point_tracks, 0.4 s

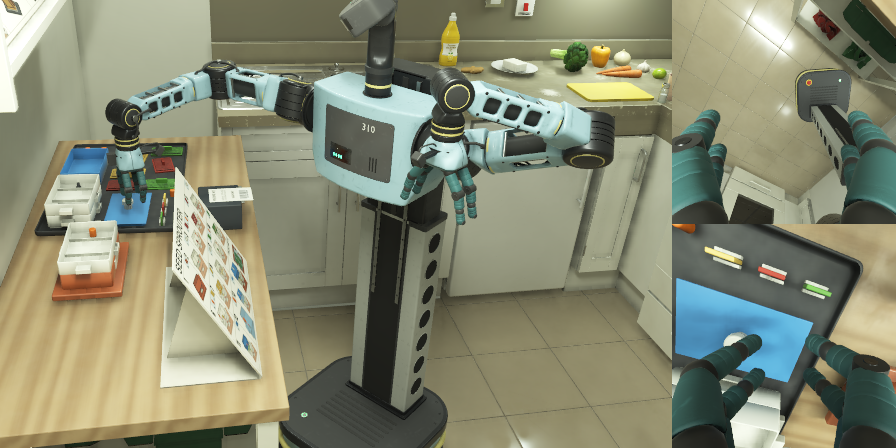R -531 -78 1818, -4 87 49, 45 45 -77, 38, tips 19 -27 131, 19 27 131, -19 27 131, -19 -27 131. L 195 -41 1323, -4 87 49, -71 -37 60, 112, tips 19 66 131, 19 -66 131, -19 -66 131, -19 66 131. Base. Camera 927, 4 -87 -49
0: (127.3, 150.9, 1.759)
1: (129.6, 188.5, 1.841)
2: (134.7, 197.9, 1.796)
3: (0.019, -0.027, 0.131)
4: (0.019, 0.027, 0.131)
5: (-0.019, 0.027, 0.131)
6: (-0.019, -0.027, 0.131)
10: (444.5, 142.9, 1.264)
11: (410.3, 189.5, 1.363)
12: (465.7, 213.7, 1.284)
13: (0.019, 0.066, 0.131)
14: (0.019, -0.066, 0.131)
15: (-0.019, -0.066, 0.131)
16: (-0.019, 0.066, 0.131)
base: (0.000, 0.000, 0.000)

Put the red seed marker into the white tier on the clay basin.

0: (138.4, 150.6, 1.783)
1: (142.0, 187.5, 1.866)
2: (143.7, 197.3, 1.818)
4: (0.019, 0.027, 0.132)
5: (-0.019, 0.027, 0.132)
6: (-0.019, -0.027, 0.132)
10: (444.5, 142.4, 1.265)
11: (410.3, 189.1, 1.364)
12: (465.6, 213.2, 1.285)
